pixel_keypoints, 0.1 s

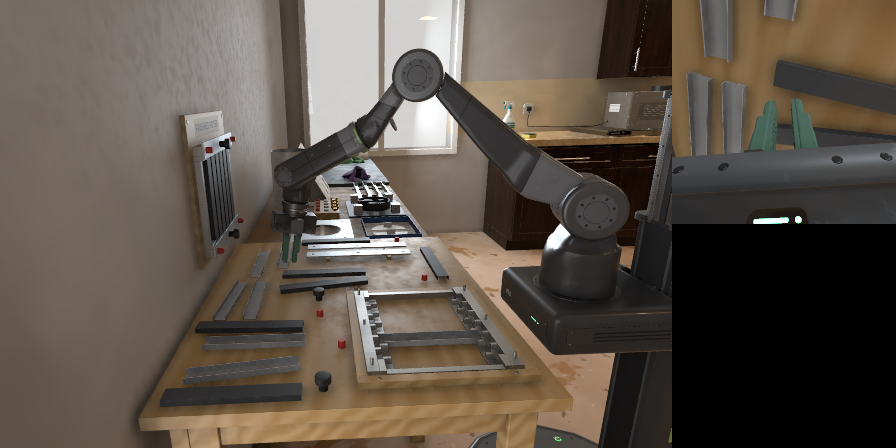R -122 88 1115, -13 96 23, 95 5 32, 14. Base. Camera 464, -3 -96 -29

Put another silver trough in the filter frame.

R444479532433540536445542531 B500500500
